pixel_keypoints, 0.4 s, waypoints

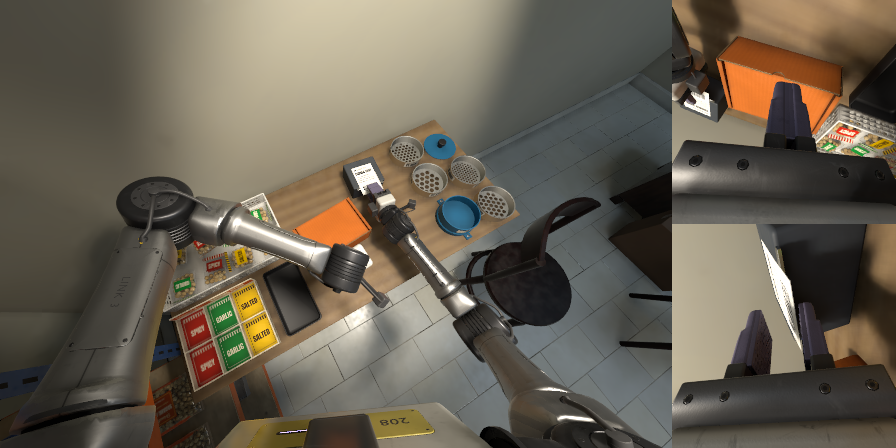R 128 -114 806, -35 -74 57, 9 58 81, 28. L 39 101 602, 13 12 98, -83 55 4, 0. Base. Head -5 69. Camera 796, 0 -37 -93

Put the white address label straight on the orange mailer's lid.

R550483507535439507535453506 L510561500 B500500500
